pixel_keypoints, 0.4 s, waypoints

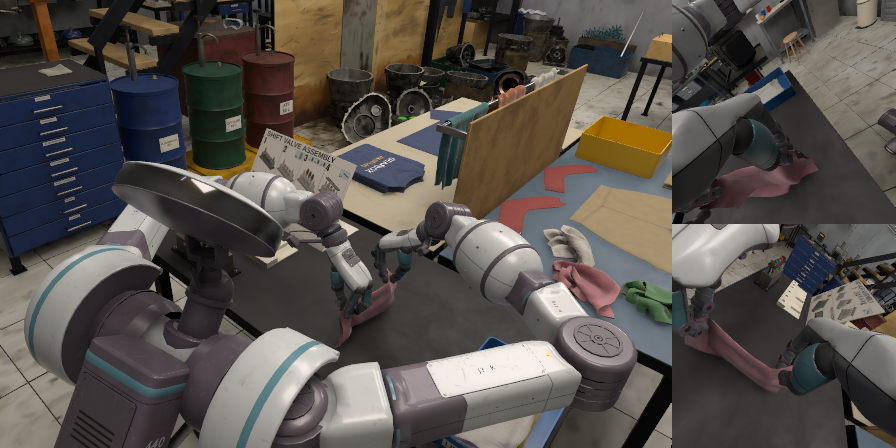R 148 141 1310, -4 84 54, -76 -38 53, 9, tips 21 55 150, 31 71 155, 6 99 154. L 30 208 1198, -5 85 53, -76 -38 53, 0, tips 21 -45 155, 30 -62 155, 6 -60 154. Base. Camera 941, 5 -84 -53

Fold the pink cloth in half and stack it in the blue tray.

R563519493561578495555573491t504510496i499493498m500500500 L517565493t502482495i499509496m501504497 B500500500
